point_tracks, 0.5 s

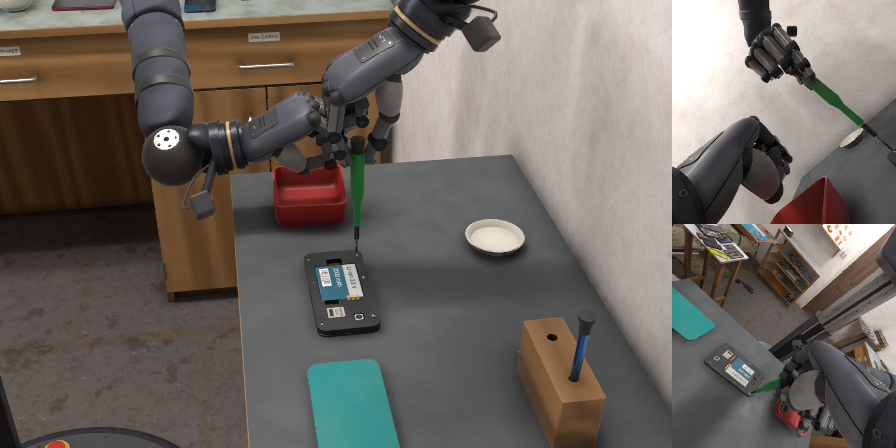R 25 -76 951, -2 81 59, -97 13 -21, 1, tips 15 37 124, 15 61 125, 7 45 63, -10 43 56, -22 42 51. L 24 -86 1080, 85 29 44, -51 69 52, 0, tips 21 -44 81, 17 -48 124, 6 -44 74, -10 -40 66, -23 -38 60. Base. Camera 1489, -1 -83 -56
0: (362.9, 50.9, 0.880)
1: (368.0, 152.0, 0.953)
2: (349.0, 154.3, 0.949)
3: (0.015, 0.037, 0.124)
4: (0.015, 0.061, 0.125)
5: (0.007, 0.045, 0.063)
6: (-0.010, 0.043, 0.056)
7: (-0.022, 0.042, 0.051)
10: (267.9, 119.0, 1.028)
11: (350.0, 158.6, 1.085)
12: (358.4, 146.8, 1.075)
13: (0.021, -0.044, 0.081)
14: (0.017, -0.048, 0.124)
15: (0.006, -0.044, 0.074)
16: (-0.010, -0.040, 0.066)
17: (-0.023, -0.038, 0.060)
base: (0.000, 0.000, 0.000)

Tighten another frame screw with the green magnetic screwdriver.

0: (363.8, 51.8, 0.881)
1: (367.9, 152.9, 0.954)
2: (350.1, 154.9, 0.949)
3: (0.017, 0.055, 0.118)
4: (0.018, 0.043, 0.118)
6: (-0.010, 0.042, 0.056)
7: (-0.021, 0.041, 0.051)
14: (0.017, -0.048, 0.125)
15: (0.006, -0.044, 0.075)
